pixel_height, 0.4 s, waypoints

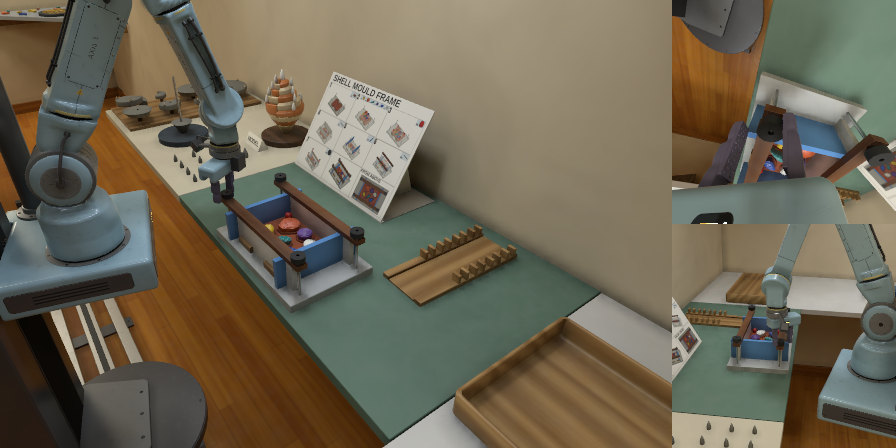R -251 538 979, -4 100 0, 38 1 93, 42. Base. Camera 657, 0 55 84, 100 0 0

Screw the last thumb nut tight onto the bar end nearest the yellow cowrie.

R232185120500492497500 B500500500
